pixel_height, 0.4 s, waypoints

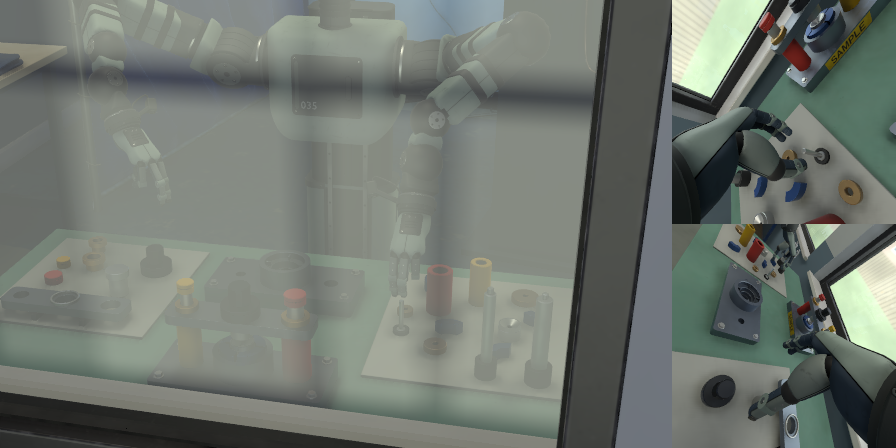R -341 670 1616, 0 100 0, 65 0 -76, 81, tips 13 -11 103, 20 89 104, 5 90 105, -8 34 55. L 102 751 1407, 0 100 0, 23 0 97, 37, tips 13 -14 104, 20 -63 106, 5 -64 105, -8 -34 56. Base. Camera 844, 0 42 91, 100 1 0

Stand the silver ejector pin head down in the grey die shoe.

R149190174500501499500t500500500i500500500r500500500 L401290077500500500493t500495500i500505500m500504500r500500500 B500500500
